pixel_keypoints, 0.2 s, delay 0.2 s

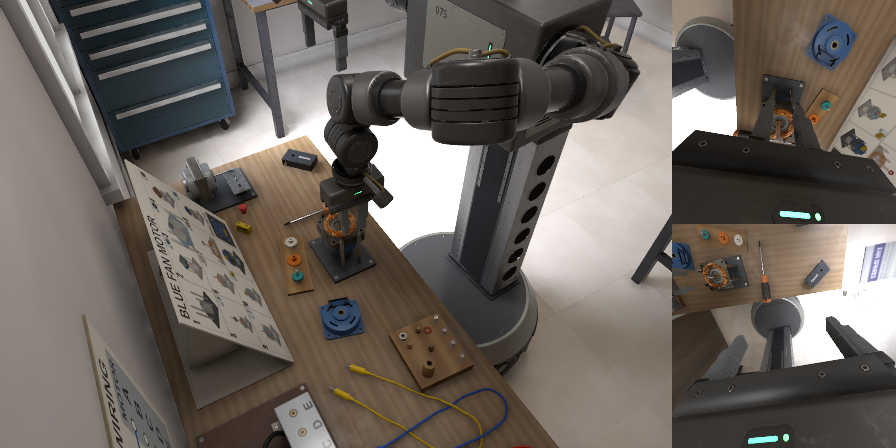R -22 -347 1027, 5 68 73, -53 -61 59, 110. L 34 1 1000, 5 68 73, -90 34 -26, 26. Base. Camera 895, -5 -68 -74

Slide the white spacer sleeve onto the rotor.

R484154499506262500472223499 L543505460 B500500500
